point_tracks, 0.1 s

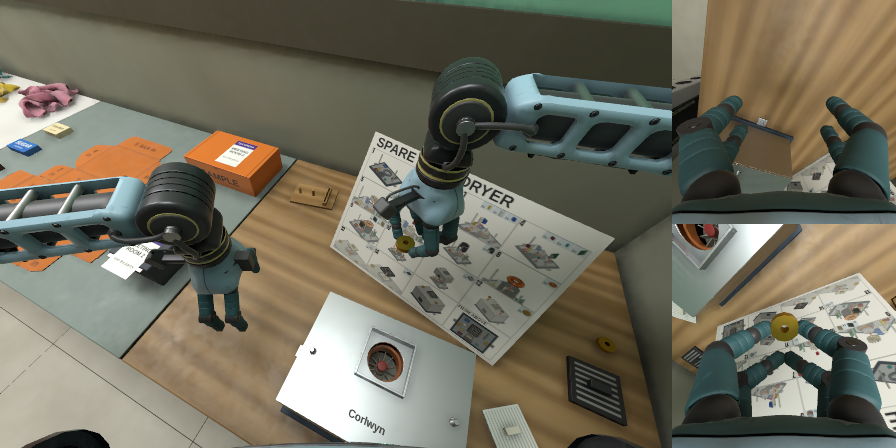R 129 22 432, 1 63 78, -48 -68 56, 22, tips 18 -19 130, 19 20 131, -19 6 126, -19 -6 126. L -167 119 452, -1 64 77, 1 -77 64, 87, tips 19 52 132, 19 -52 131, -19 -51 131, -19 52 131. Base. Camera 1393, 0 -63 -77
0: (435.4, 181.3, 0.338)
1: (423.2, 246.2, 0.420)
2: (406.3, 227.9, 0.443)
3: (0.018, -0.019, 0.130)
4: (0.019, 0.020, 0.131)
5: (-0.019, 0.006, 0.126)
6: (-0.019, -0.006, 0.126)
10: (212.1, 254.8, 0.360)
11: (244.0, 265.5, 0.486)
12: (228.8, 324.9, 0.418)
13: (0.019, 0.052, 0.132)
14: (0.019, -0.052, 0.131)
15: (-0.019, -0.051, 0.131)
16: (-0.019, 0.052, 0.131)
base: (0.000, 0.000, 0.000)

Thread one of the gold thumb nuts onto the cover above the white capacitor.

0: (391.2, 210.7, 0.350)
1: (385.2, 264.4, 0.436)
2: (372.8, 253.6, 0.449)
3: (0.018, -0.007, 0.126)
4: (0.019, 0.001, 0.124)
5: (-0.019, 0.002, 0.124)
6: (-0.019, -0.001, 0.124)
10: (211.9, 254.8, 0.360)
11: (243.9, 265.7, 0.486)
12: (228.6, 324.9, 0.418)
14: (0.019, -0.051, 0.131)
